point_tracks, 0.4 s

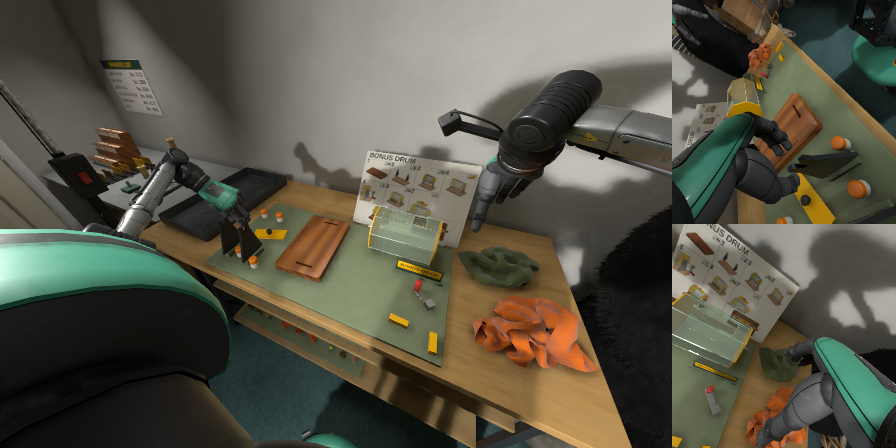R 284 -28 438, 2 78 62, 56 -53 64, 96, tips 15 -12 123, 21 106 124, 4 106 125, -13 107 122, -28 104 102. L -309 -12 704, 15 57 80, -91 -24 34, 32, tips 15 -23 124, 24 -70 125, 6 -70 125, -10 -40 66, -22 -39 60. Base. Head 34 36. Camera 607, -2 -78 -62
0: (508.1, 147.9, 0.364)
1: (475.6, 224.6, 0.401)
2: (484.0, 195.6, 0.475)
3: (0.015, -0.012, 0.123)
4: (0.021, 0.106, 0.124)
5: (0.004, 0.106, 0.125)
6: (-0.013, 0.107, 0.122)
7: (-0.028, 0.104, 0.102)
10: (214.1, 193.3, 0.607)
11: (230.4, 217.4, 0.713)
12: (242.9, 221.3, 0.695)
13: (0.015, -0.023, 0.124)
14: (0.024, -0.070, 0.125)
15: (0.006, -0.070, 0.125)
16: (-0.010, -0.040, 0.066)
17: (-0.022, -0.039, 0.060)
base: (0.000, 0.000, 0.000)
head: (0.591, 0.637)

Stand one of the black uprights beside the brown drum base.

0: (508.3, 147.9, 0.363)
1: (475.8, 224.6, 0.400)
2: (484.1, 195.6, 0.475)
10: (214.8, 194.8, 0.612)
11: (230.8, 218.4, 0.717)
12: (243.2, 222.4, 0.699)
14: (0.024, -0.071, 0.126)
16: (-0.010, -0.041, 0.066)
17: (-0.021, -0.040, 0.060)
